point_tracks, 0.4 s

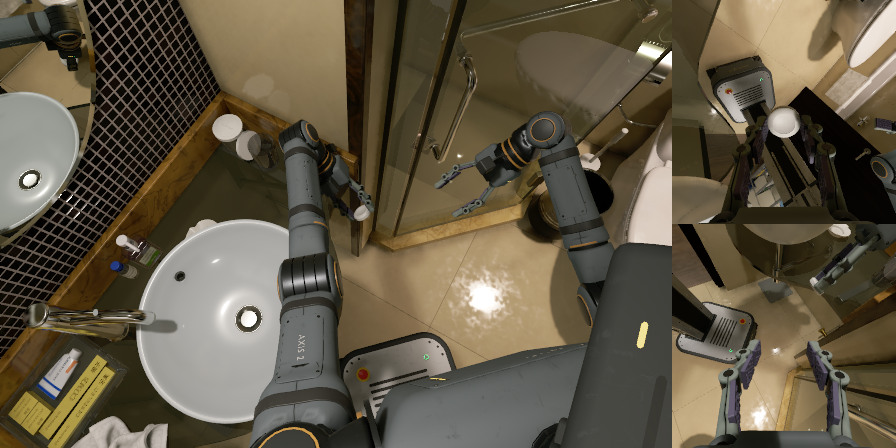R 255 -59 868, -59 49 64, -46 -86 23, 62. L 54 -36 931, 56 59 58, 82 -37 -43, 43. Camera 966, -5 -35 -94
0: (496.9, 164.2, 0.792)
1: (460.2, 211.9, 0.859)
2: (440.6, 180.7, 0.878)
10: (328.5, 174.3, 0.862)
11: (369.0, 202.5, 0.918)
12: (346.5, 212.8, 0.945)

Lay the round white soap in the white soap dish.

0: (472.0, 167.1, 0.816)
1: (429.9, 211.0, 0.864)
2: (418.3, 180.2, 0.899)
10: (328.2, 174.1, 0.862)
11: (367.0, 203.1, 0.920)
12: (347.9, 211.9, 0.942)
